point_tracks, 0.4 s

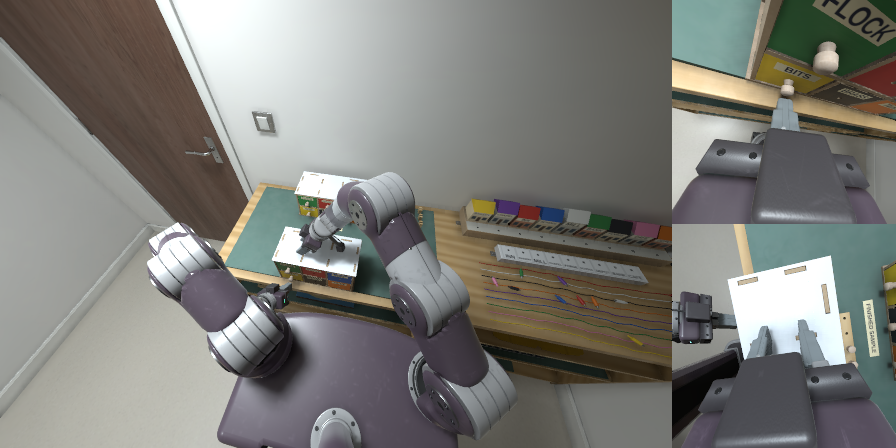R -118 78 802, -50 41 76, 22 -79 57, 40. L -182 241 854, 33 -12 94, 95 1 -33, 0. Base. Camera 868, 0 -59 -81
0: (316.7, 231.9, 0.711)
1: (299.3, 251.9, 0.785)
2: (304.4, 237.8, 0.819)
10: (268.3, 300.2, 0.742)
11: (289.7, 286.4, 0.851)
12: (285.1, 285.9, 0.858)
base: (0.000, 0.000, 0.000)

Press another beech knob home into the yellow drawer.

0: (323.9, 229.6, 0.690)
1: (306.3, 250.8, 0.765)
2: (311.0, 236.2, 0.799)
10: (263.0, 300.1, 0.708)
11: (289.7, 286.8, 0.812)
12: (278.8, 282.7, 0.827)
